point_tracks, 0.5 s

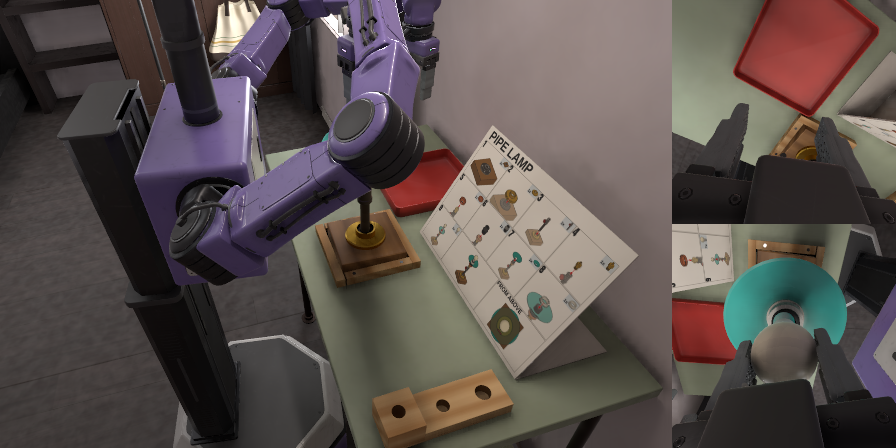R 59 -224 879, 5 76 65, -85 37 -37, 56. L 187 -323 1141, 5 76 65, 58 50 -64, 65. Base. Camera 1545, -5 -76 -65
0: (366.7, 34.7, 0.801)
1: (383.9, 95.5, 0.893)
2: (349.6, 106.9, 0.865)
10: (416.6, 36.4, 1.064)
11: (426.1, 93.4, 1.114)
12: (401.5, 81.8, 1.169)
base: (0.000, 0.000, 0.000)

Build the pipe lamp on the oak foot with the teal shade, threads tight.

0: (361.2, 47.2, 0.828)
1: (377.6, 105.3, 0.919)
2: (346.6, 116.0, 0.893)
10: (416.3, 36.3, 1.064)
11: (425.9, 93.2, 1.115)
12: (401.2, 81.7, 1.169)
